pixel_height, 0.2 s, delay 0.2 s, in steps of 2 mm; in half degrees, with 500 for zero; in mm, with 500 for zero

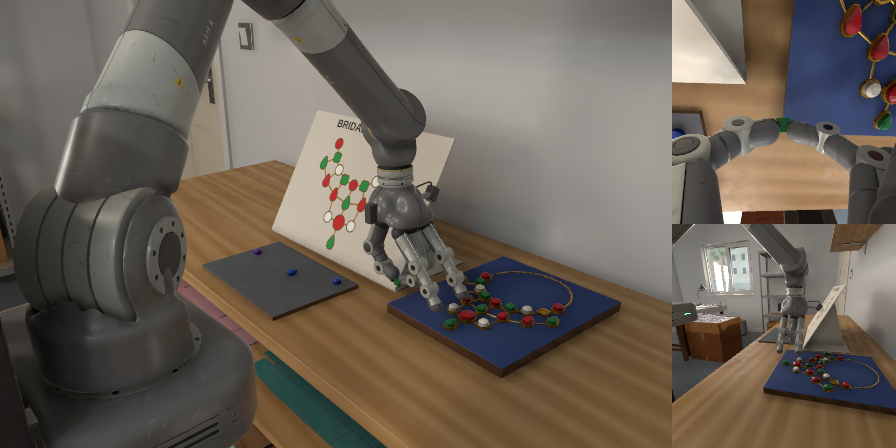R 96 473 944, 4 100 -5, 62 -6 -78, 7, tips 0 -17 158, 30 114 165, 0 13 161, -30 114 165. Camera 1324, -1 36 93, 100 3 0

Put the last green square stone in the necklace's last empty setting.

R464287426499498500493t500502499i500500500m500498498r500500500
